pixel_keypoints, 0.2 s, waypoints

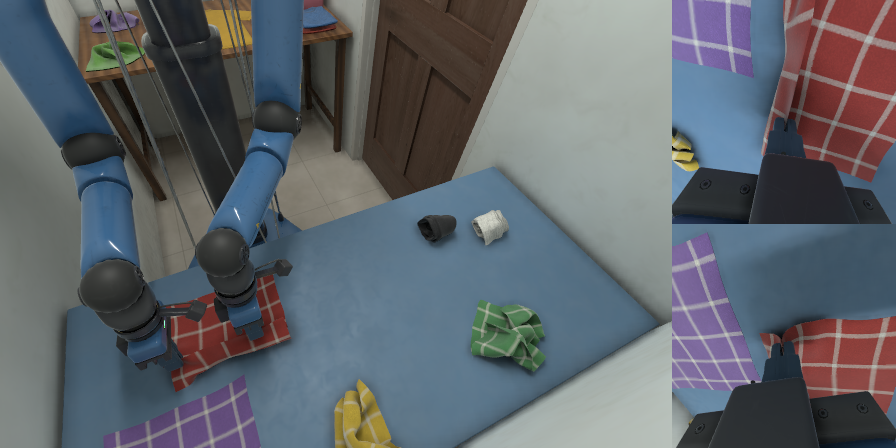R -305 256 616, 6 75 65, -38 -59 72, 3. L -161 212 653, 6 75 66, -38 -59 71, 2. Base. Camera 1444, 2 -61 -79

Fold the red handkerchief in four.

R307634506335708480335690491 L400587505416646491419661481 B500500500
